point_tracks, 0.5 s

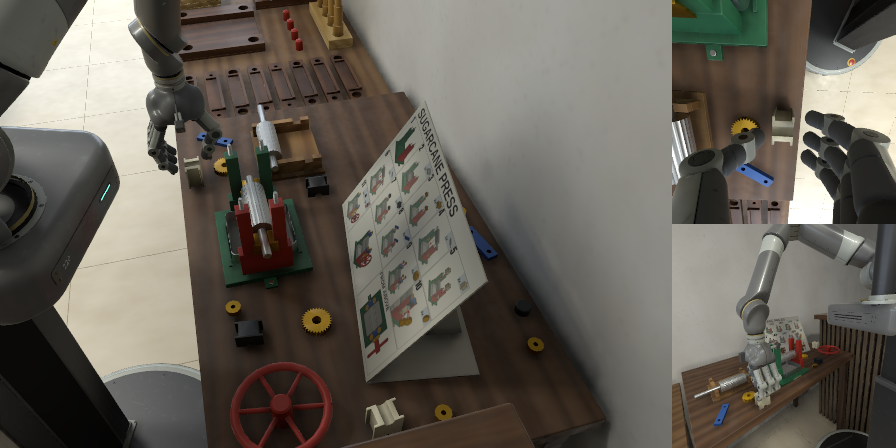R -322 -153 1192, 0 69 73, -97 18 -17, 51, tips 0 -38 176, 30 36 178, 0 36 178, -30 36 178. Base. Camera 845, 0 -69 -73
0: (175.8, 106.6, 1.105)
1: (203.8, 150.3, 1.198)
2: (170.8, 155.4, 1.186)
3: (0.000, -0.038, 0.176)
4: (0.030, 0.036, 0.178)
5: (0.000, 0.036, 0.178)
6: (-0.030, 0.036, 0.178)
base: (0.000, 0.000, 0.000)

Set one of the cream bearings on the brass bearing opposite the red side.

0: (179.4, 119.1, 1.128)
1: (205.2, 161.2, 1.221)
2: (175.8, 165.9, 1.210)
3: (0.000, -0.035, 0.176)
4: (0.030, 0.032, 0.178)
5: (0.000, 0.033, 0.178)
6: (-0.030, 0.032, 0.178)
